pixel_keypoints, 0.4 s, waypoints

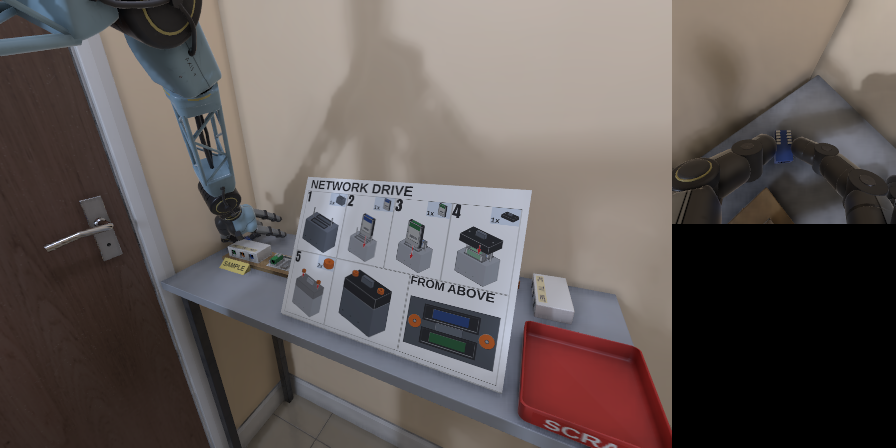R -295 43 1008, -3 43 90, 95 -28 16, 13, tips 0 -19 175, 30 115 165, 0 17 177, -30 115 165. Camera 412, -8 -93 -37

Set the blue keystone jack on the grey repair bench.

R390478446398506453404504451t500503499i500490506m500496499r500493505
